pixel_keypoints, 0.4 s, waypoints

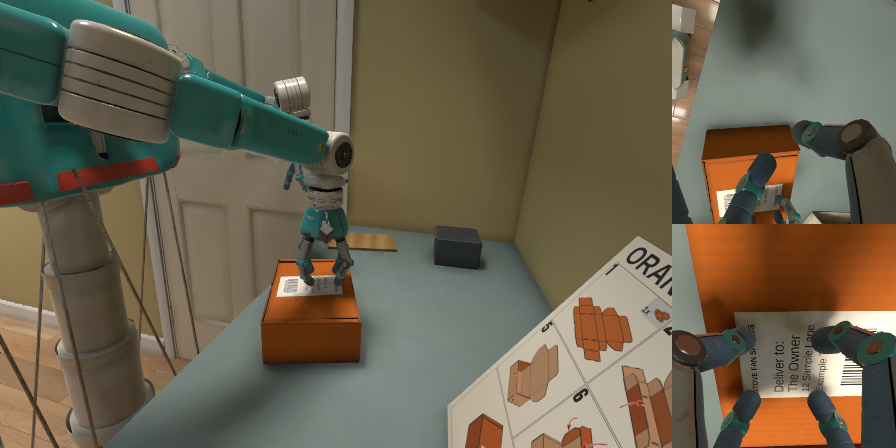R -22 88 617, -3 95 31, -75 -23 63, 53, tips 0 -33 123, 32 0 123, 0 33 123, -33 0 123. L -49 -87 816, 23 95 23, 59 -32 74, 20, tips 0 17 123, 96 0 108, 0 -17 123, -92 0 112. Base. Camera 373, 2 -95 -30

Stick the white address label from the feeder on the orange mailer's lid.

R488490508501594511474574505t500501500i500500500m500500500r499500500 L466369499485441503472448496t500499500i500500500m500500500r496500497 B500500500
